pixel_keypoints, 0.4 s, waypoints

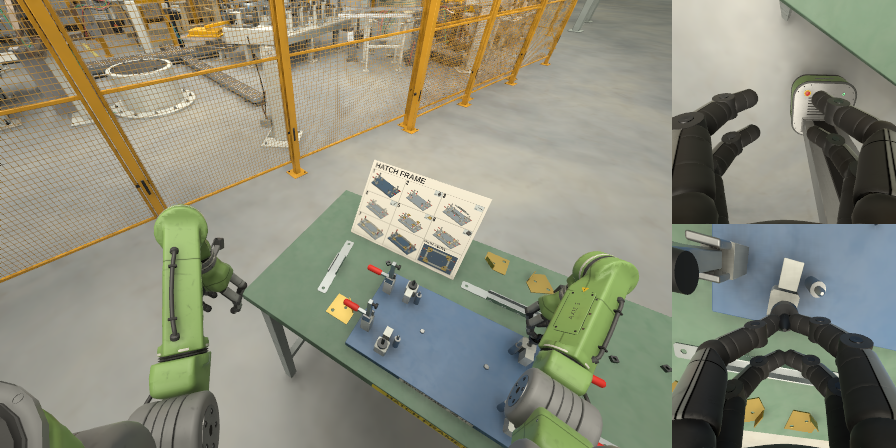R 537 279 728, 0 71 71, -95 -22 22, 5, tips 19 -9 147, 18 11 147, -18 6 145, -18 -5 146. L -272 186 661, 0 71 70, 100 4 -5, 46, tips 18 31 147, 18 -31 147, -18 -31 147, -18 31 147. Base. Camera 1678, 0 -71 -70

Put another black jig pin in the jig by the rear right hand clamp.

R726624508703658508696655506t500511495i500484493m500488494r500513494 L371570500402615500373612500i500500500m500500500r500500500 B500500500
